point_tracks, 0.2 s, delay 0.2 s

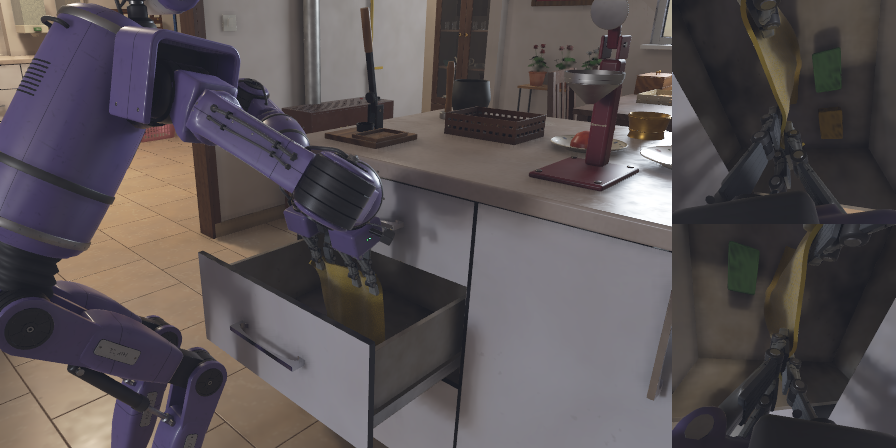R 70 133 1255, 20 84 51, 69 -49 53, 0. L -36 94 1359, 20 83 51, -69 49 -53, 0. Camera 1217, 0 -94 -35
0: (356.3, 238.2, 1.193)
1: (362.6, 283.7, 1.249)
2: (368.4, 279.0, 1.260)
10: (309.9, 220.2, 1.297)
11: (317.7, 263.0, 1.353)
12: (323.4, 258.7, 1.364)

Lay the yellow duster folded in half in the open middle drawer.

0: (365.1, 246.3, 1.221)
1: (373.9, 288.1, 1.283)
2: (379.3, 282.9, 1.293)
10: (318.5, 228.3, 1.325)
11: (329.0, 267.9, 1.387)
12: (334.3, 263.2, 1.397)
